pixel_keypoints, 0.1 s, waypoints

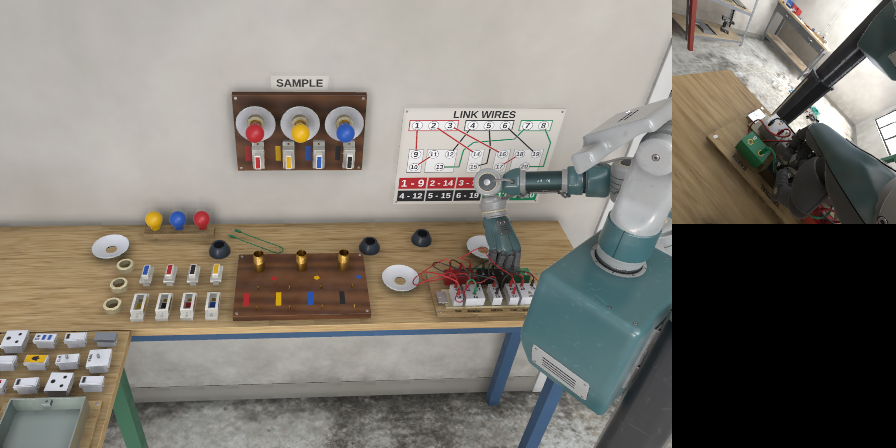R 421 110 1497, -2 81 59, 31 57 -76, 6, tips 18 33 106, 18 62 108, 6 45 71, -10 40 65, -21 39 59. Base. Camera 1916, 3 -78 -63

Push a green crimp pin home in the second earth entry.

R674507500661556502667569498t500499500i500499500m500501501r500500500l500500500 B500500500
